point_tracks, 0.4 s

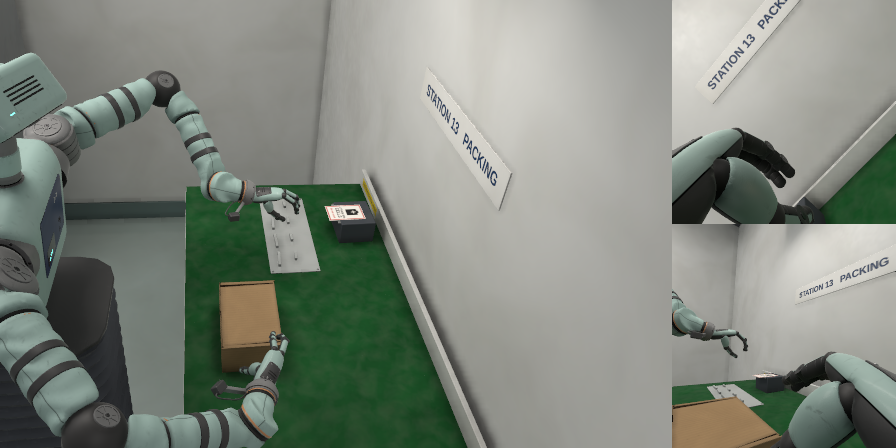R -161 271 1232, -40 -8 91, 68 -69 24, 81, tips 12 -11 103, 18 86 105, 4 90 105. L -126 -27 1566, 48 62 62, -85 50 16, 29, tips 13 -19 105, 18 -60 105, 4 -60 105. Base. Camera 1123, 11 -80 -59
0: (276.2, 368.9, 1.123)
1: (241.7, 369.4, 1.220)
2: (275.7, 333.9, 1.244)
3: (0.012, -0.011, 0.103)
4: (0.018, 0.086, 0.105)
5: (0.004, 0.090, 0.105)
10: (262.7, 183.3, 1.492)
11: (280.1, 217.6, 1.570)
12: (295.5, 208.3, 1.562)
13: (0.013, -0.019, 0.105)
14: (0.018, -0.060, 0.105)
15: (0.004, -0.060, 0.105)
base: (0.000, 0.000, 0.000)

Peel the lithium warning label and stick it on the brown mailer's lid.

0: (276.2, 369.0, 1.123)
1: (241.7, 369.4, 1.221)
2: (275.7, 333.9, 1.244)
3: (0.012, -0.011, 0.104)
4: (0.018, 0.089, 0.103)
10: (274.4, 172.7, 1.557)
11: (294.6, 204.3, 1.634)
12: (308.5, 194.1, 1.623)
13: (0.013, -0.018, 0.105)
14: (0.017, -0.060, 0.106)
